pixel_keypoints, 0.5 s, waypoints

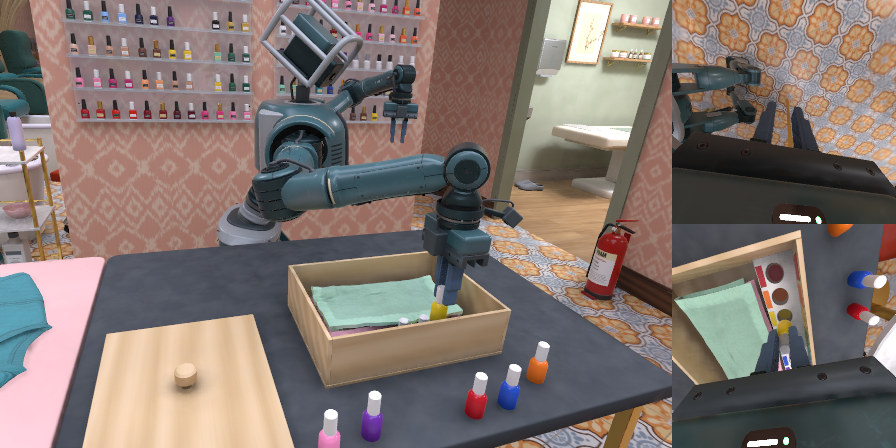R 175 111 708, -6 93 36, 34 36 -87, 15. L 209 -290 1510, -5 93 36, 100 6 1, 23. Base. Camera 457, 6 -93 -36

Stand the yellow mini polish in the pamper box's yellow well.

R620510509604605505614619511 L564318500 B500500500
